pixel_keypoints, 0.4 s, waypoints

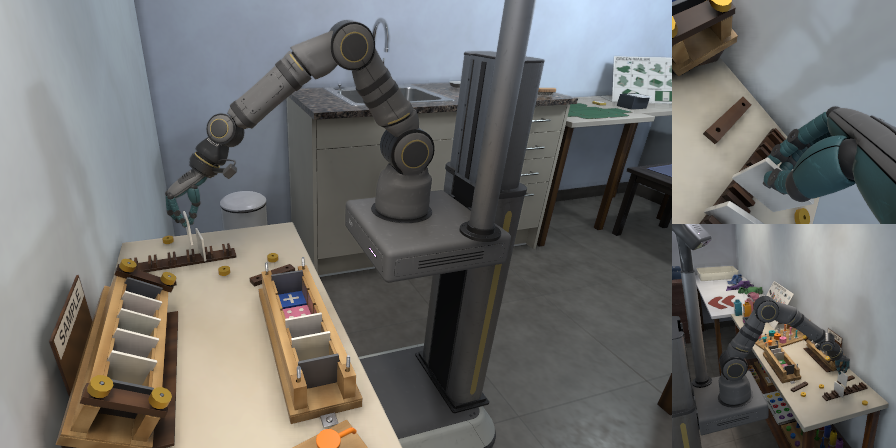R -329 -8 968, -1 90 44, -93 16 -34, 0, tips 12 32 104, 20 44 106, 5 45 105. Base. Camera 540, 1 -90 -44

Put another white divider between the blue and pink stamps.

R372400420383482428375486420t502519492i497490496m499492496 B500500500
